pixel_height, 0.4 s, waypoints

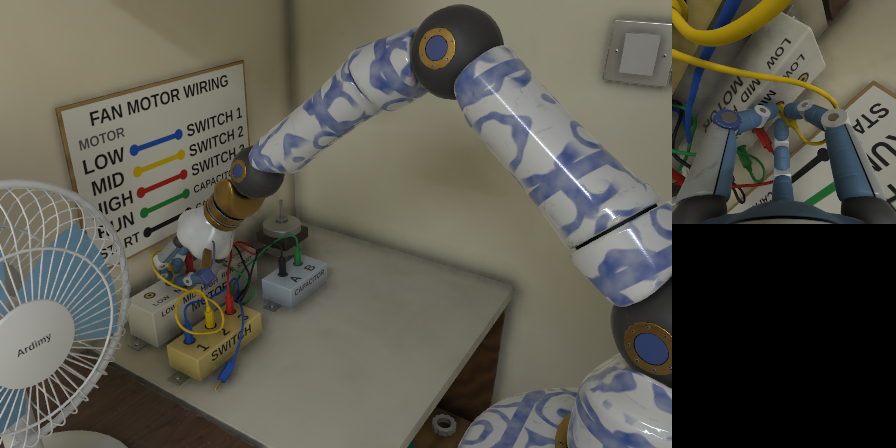R -262 499 823, -61 76 21, -73 -64 24, 9, tips 0 -16 146, 11 2 143, -10 2 143. Base. Camera 586, 0 45 89, 100 0 0

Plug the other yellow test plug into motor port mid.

R174277077499500499505t500489503i481495488m520494487 B500500500
